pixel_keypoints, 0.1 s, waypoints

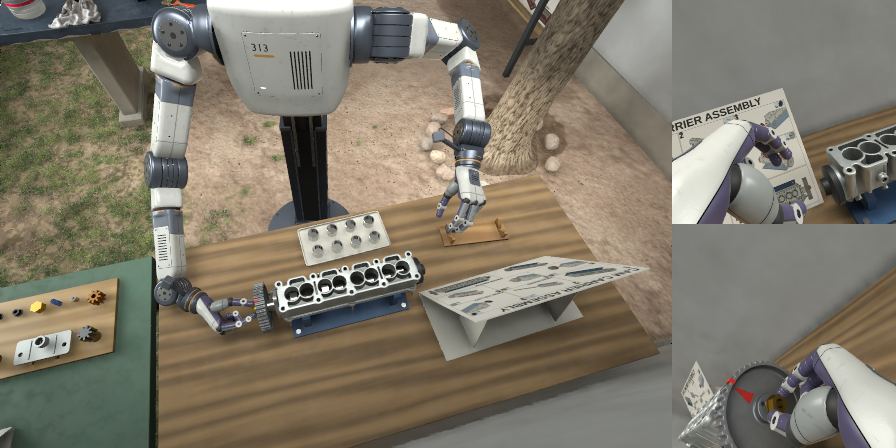R -216 220 857, 97 -20 12, 24 85 -47, 6, tips 15 32 124, 15 60 126, 7 45 63, -10 42 56, -22 42 51. L 278 -9 851, -36 79 50, -24 -60 77, 48, tips 15 -15 124, 24 -78 126, 6 -78 125, -10 -40 66, -21 -39 59. Base. Camera 950, 1 -49 -87

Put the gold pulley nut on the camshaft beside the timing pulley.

R370643501417621499417632503t501514496i502486496m500500500r500499501l501499500 L635433501601481504617507497t500501501i499500500m500500500r500500500l500500498 B500500500
